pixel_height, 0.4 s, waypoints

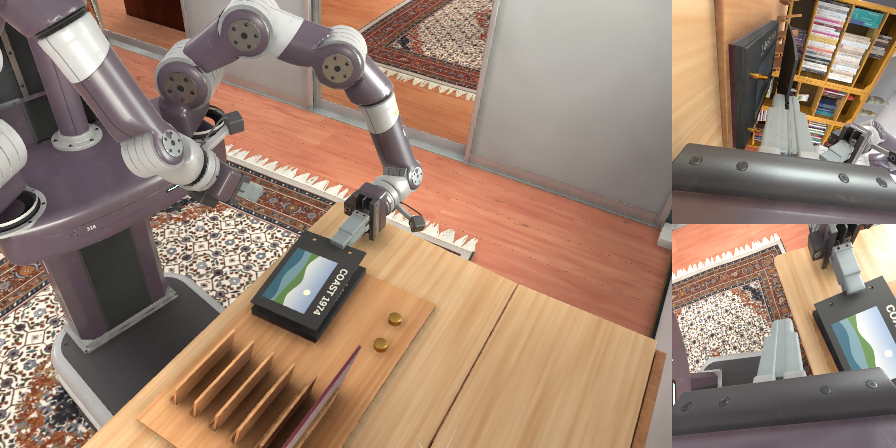R -134 577 760, 48 71 52, 74 0 -67, 0. L 15 681 747, -57 9 -82, -4 -100 -8, 2. Base. Camera 741, 1 65 76, 100 -1 0

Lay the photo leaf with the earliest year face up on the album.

R251190164500500500501 L339247049503500499498 B500500500
